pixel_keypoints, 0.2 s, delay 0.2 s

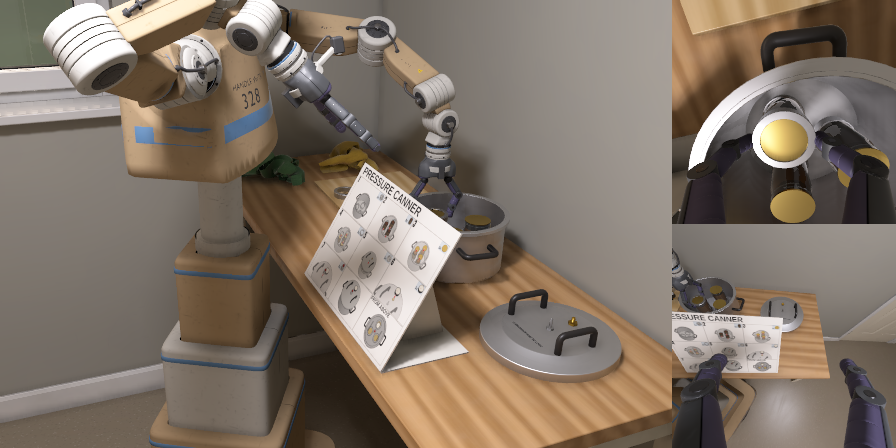R 30 -145 1158, 64 62 46, 34 31 -89, 126, tips 0 -74 146, 0 74 147. L 242 -27 1776, -1 92 40, 98 -6 18, 64, tips 0 41 145, 0 -40 146. Base. Camera 801, 1 -91 -40

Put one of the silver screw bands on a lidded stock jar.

R469286500502353500535379500 L599413500613480501578483500t500502500i500498500 B500500500
